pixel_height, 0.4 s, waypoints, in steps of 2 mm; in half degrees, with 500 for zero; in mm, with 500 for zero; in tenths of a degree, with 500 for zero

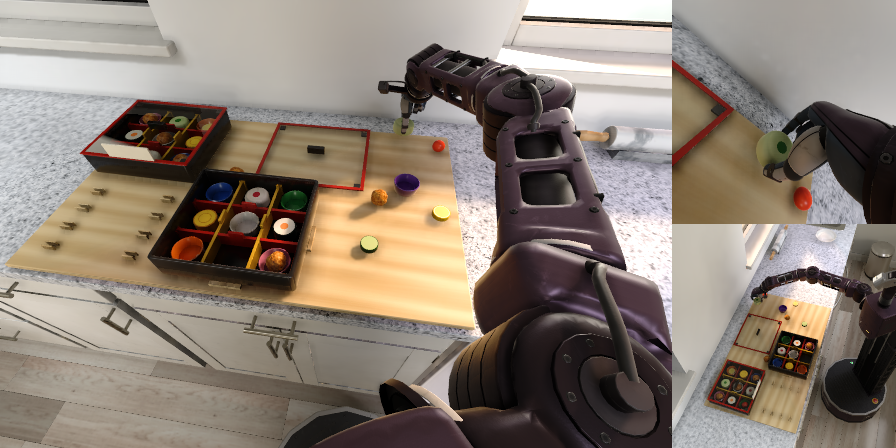R 171 433 668, 0 100 0, 14 0 99, 31, tips 13 9 105, 13 68 106, 6 37 58, -8 34 51, -18 33 46. Base. Camera 1419, 0 79 62, 100 0 0

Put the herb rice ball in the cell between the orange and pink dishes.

R391120508500476500486t500504500i500496500m500500500r500500500l500500500 B500500500
